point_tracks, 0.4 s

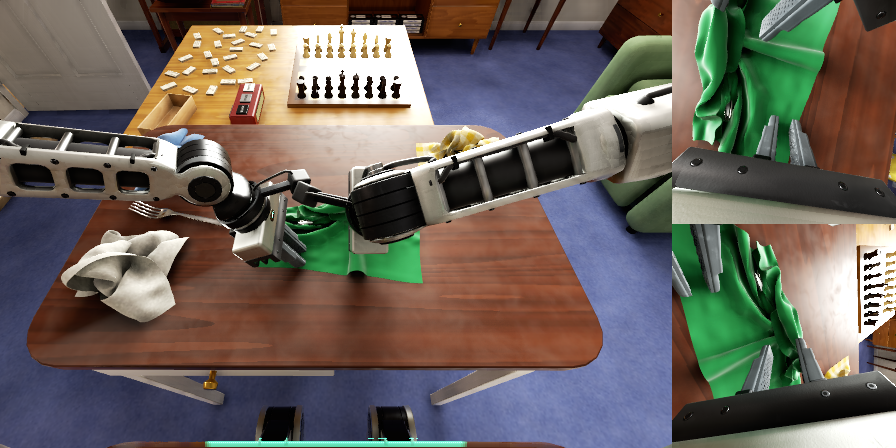R 35 -18 509, -7 -1 100, 0 -100 -1, 32. L -64 50 510, 43 53 73, 0 81 -58, 16. Base. Head 0 54. Camera 1260, 0 -58 -81
0: (369.6, 209.4, 0.389)
1: (356.2, 227.8, 0.509)
2: (356.1, 196.3, 0.509)
10: (251.0, 213.6, 0.422)
11: (295.6, 262.7, 0.500)
12: (297.2, 243.9, 0.521)
base: (0.000, 0.000, 0.000)
head: (0.000, 0.950)

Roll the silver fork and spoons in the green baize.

0: (376.5, 208.1, 0.404)
1: (366.5, 221.7, 0.526)
2: (366.6, 191.1, 0.522)
10: (251.5, 214.9, 0.425)
11: (295.7, 263.7, 0.502)
12: (297.3, 245.0, 0.523)
head: (0.002, 0.952)
